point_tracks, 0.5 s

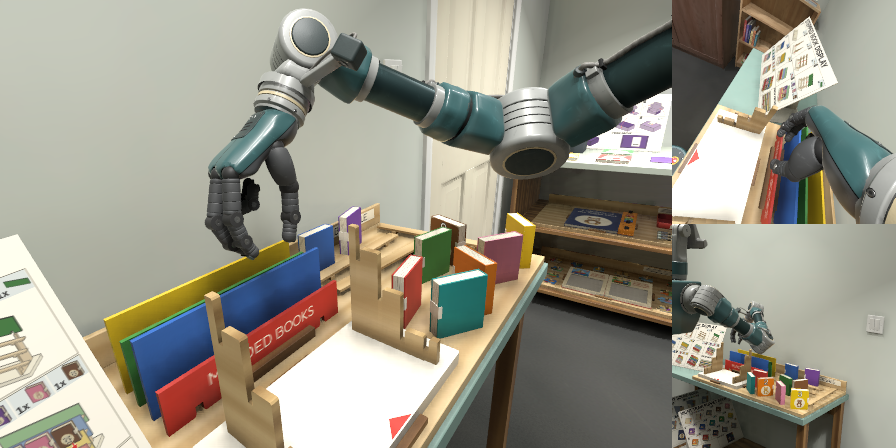R -75 15 418, 18 96 23, -77 28 -58, 36, tips 15 21 125, 24 72 126, 6 72 126, -10 40 66, -21 39 59. Base. Camera 373, -5 -94 -34
0: (241.3, 126.0, 0.391)
1: (288.3, 229.1, 0.434)
2: (243.8, 244.4, 0.402)
3: (0.015, 0.021, 0.125)
4: (0.024, 0.072, 0.126)
5: (0.006, 0.072, 0.126)
6: (-0.010, 0.040, 0.066)
7: (-0.021, 0.039, 0.059)
base: (0.000, 0.000, 0.000)

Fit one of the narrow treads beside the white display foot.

0: (312.1, 149.4, 0.516)
1: (343.6, 229.3, 0.552)
2: (305.4, 236.4, 0.544)
4: (0.024, 0.073, 0.126)
5: (0.006, 0.073, 0.125)
